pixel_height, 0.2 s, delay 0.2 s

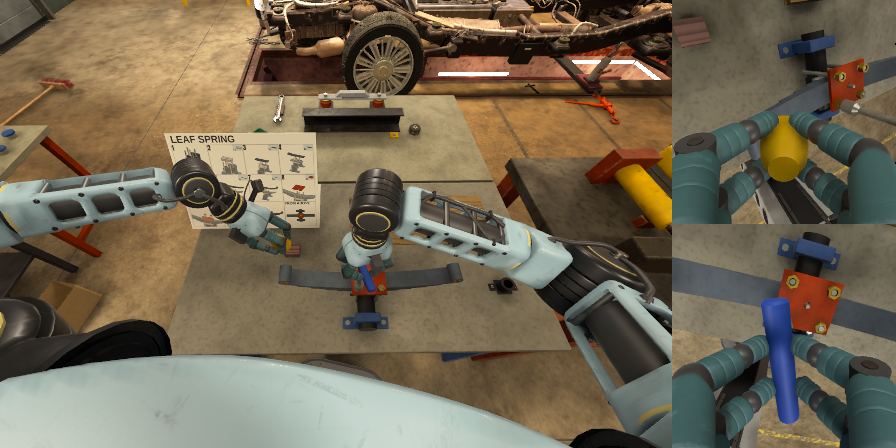R 56 492 210, 1 100 0, 97 -1 26, 12, tips 18 -17 131, 19 11 130, -19 15 131, -19 -13 130. L -126 508 274, 47 88 -4, 86 -47 -20, 6, tips 19 11 130, 19 -12 130, -19 -11 130, -19 11 129. Base. Head 12 57. Camera 775, 0 84 54, 100 0 0

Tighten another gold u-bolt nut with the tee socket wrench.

R362265286499388499489t501527487i499463472m499459470r499536475 L279242268500500500494t498477487i503536474m503536474r503465474 B500500500 E499500
